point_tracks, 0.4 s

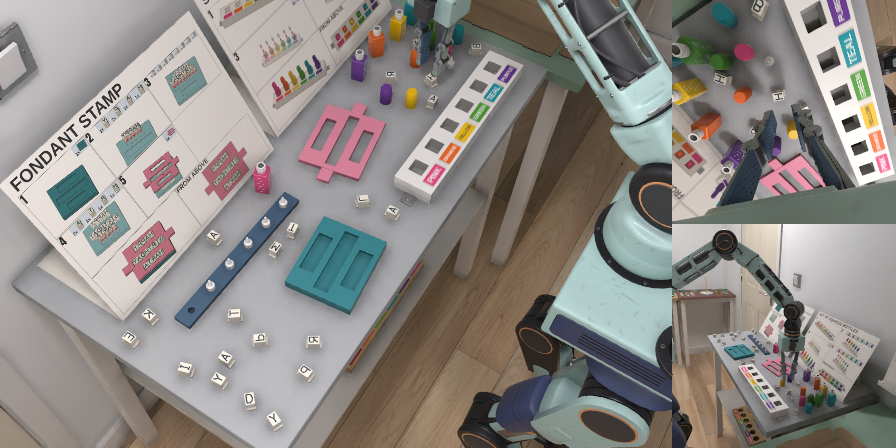R 178 -310 1476, 0 55 83, 71 59 -39, 26. Base. Camera 1156, 0 -54 -84
0: (436.8, 8.1, 1.376)
1: (420.7, 51.8, 1.485)
2: (439.3, 64.1, 1.467)
base: (0.000, 0.000, 0.000)

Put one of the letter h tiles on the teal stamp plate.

0: (437.1, 10.9, 1.402)
1: (421.7, 52.7, 1.513)
2: (438.6, 65.9, 1.494)
